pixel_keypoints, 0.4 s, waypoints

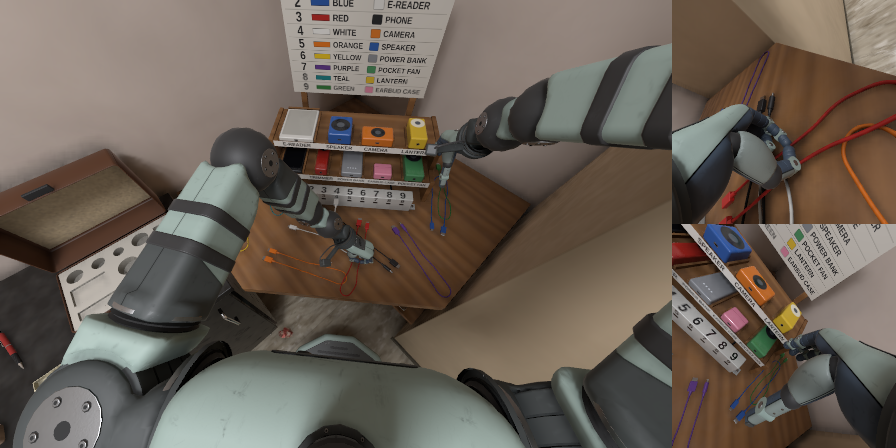R 233 -130 528, 0 52 85, 10 -85 52, 81, tips 13 -10 103, 18 89 104, 3 90 105, -11 90 102. L 75 117 725, 0 53 84, -99 -12 7, 0, tips 15 -31 91, 16 -42 92, 6 -37 57, -9 -34 51. Base. Head 5 58. Camera 1477, 0 -52 -85

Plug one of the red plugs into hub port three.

R626341501605438500599390500 L528539470519564475528565474t501490494i502510493m500500497r500499497 B500500500
